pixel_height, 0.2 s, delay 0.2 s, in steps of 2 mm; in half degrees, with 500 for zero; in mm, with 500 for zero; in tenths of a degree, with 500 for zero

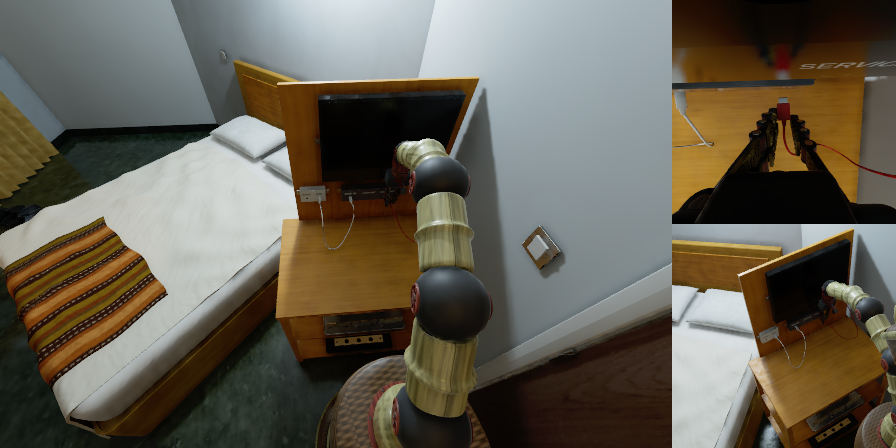R 240 775 815, -2 98 18, 100 0 9, 20. Base. Camera 1741, 0 75 66, 100 0 0

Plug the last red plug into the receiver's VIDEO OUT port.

R389198483499500500480
